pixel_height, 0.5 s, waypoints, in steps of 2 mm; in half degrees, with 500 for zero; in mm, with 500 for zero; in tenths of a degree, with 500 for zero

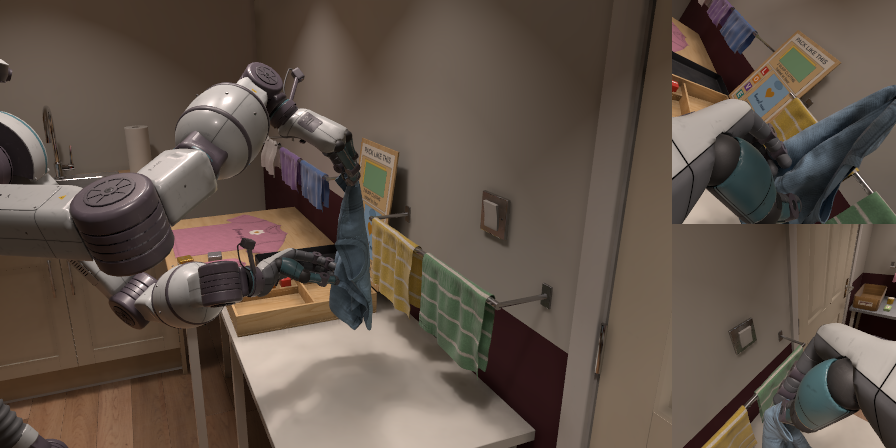R 25 267 1160, 43 82 37, 65 0 -76, 0, tips 16 51 153, 27 65 155, 6 66 155. L -19 497 1159, 97 24 1, 0 1 -100, 34, tips 22 -31 153, 30 -85 154, 6 -85 154. Base. Camera 1543, 0 31 95, 100 1 0

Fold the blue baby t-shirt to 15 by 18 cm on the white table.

R349171638500500500500t509531487i501478490m501488494 L332274523500500500501t500500500i501500501m500500501 B500500500
